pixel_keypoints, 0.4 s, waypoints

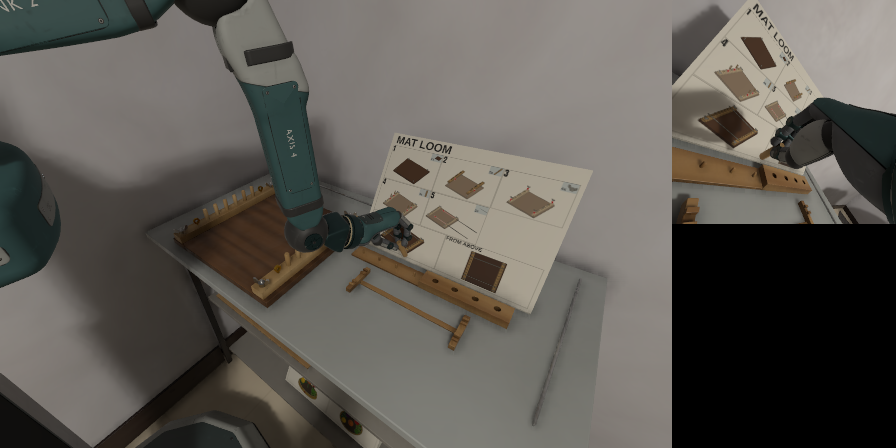R 136 41 670, 53 55 65, 74 -67 -4, 1, tips 16 37 124, 24 52 125, 6 56 125. Base. Camera 526, -4 -82 -57

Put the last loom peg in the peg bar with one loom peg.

R492433626497497605502493614t501511496i498496498m500495498 B500500500
